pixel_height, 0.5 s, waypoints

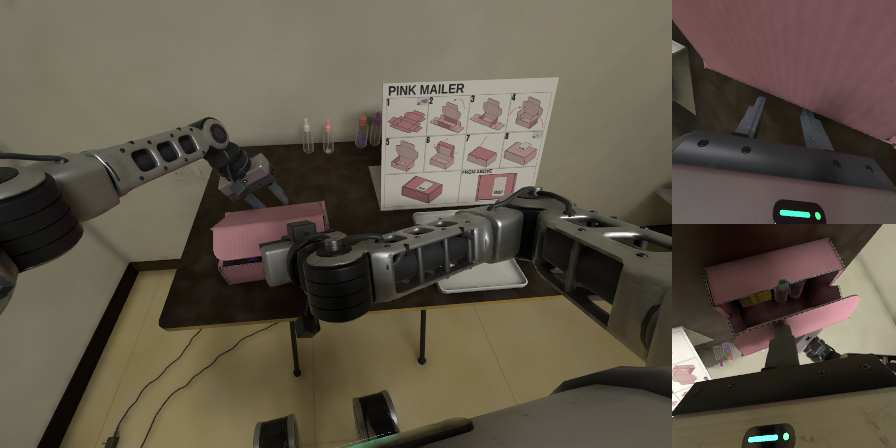R -81 357 260, -40 62 68, -91 -18 -37, 0. L -153 453 444, 42 91 7, -89 42 -15, 50. Base. Head -12 50. Camera 510, 0 77 64, 100 0 0

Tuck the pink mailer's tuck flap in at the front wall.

R290250122500499500500 L273208054500499500500 B500500500
